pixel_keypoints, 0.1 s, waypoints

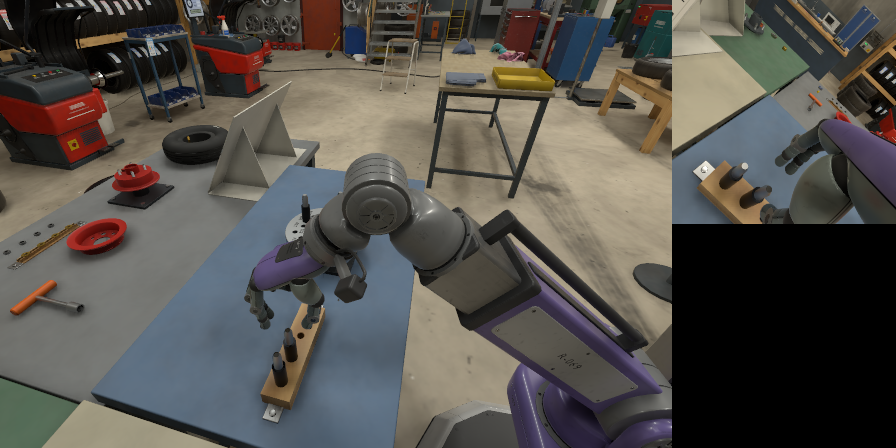R -69 131 460, 1 81 58, -99 -8 13, 42, tips 15 19 122, 24 76 123, 7 76 123, -8 31 78, -18 32 70. Camera 492, -1 -81 -59

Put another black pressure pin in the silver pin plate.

R445589572468676565439670560t500508500i500490500m500488500r500500499l500500501
